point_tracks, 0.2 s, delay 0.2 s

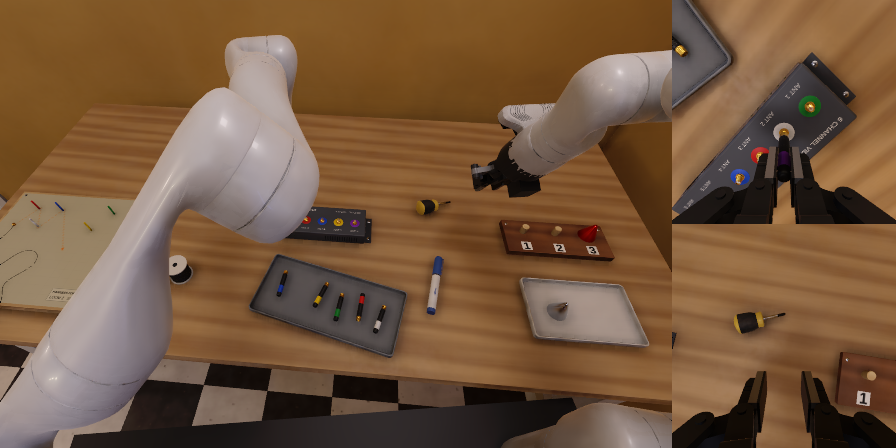R 296 -80 665, -3 19 98, 100 -6 5, 27. L -107 -53 763, 1 61 79, -60 -63 49, 9. Camera 670, 0 -61 -79
0: (524.9, 157.5, 0.548)
1: (477.2, 181.9, 0.664)
2: (501.3, 180.5, 0.666)
10: (278.6, 157.7, 0.668)
11: (282.8, 195.1, 0.770)
12: (289.7, 202.9, 0.756)

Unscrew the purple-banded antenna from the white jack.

10: (278.7, 157.3, 0.668)
11: (278.7, 194.4, 0.771)
12: (293.1, 203.7, 0.754)
